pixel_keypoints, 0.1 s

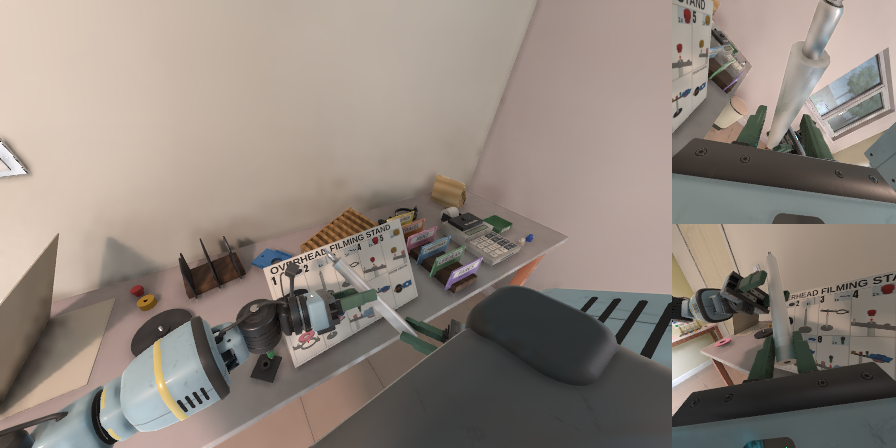R 151 221 466, -89 -32 33, 45 -50 74, 26. L 59 142 460, 94 -20 26, 23 -14 -96, 48. Base. Head -30 35. Camera 653, 0 -82 -58

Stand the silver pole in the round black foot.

R633701500570663519572650481 L473627503532603547527599463 E500500
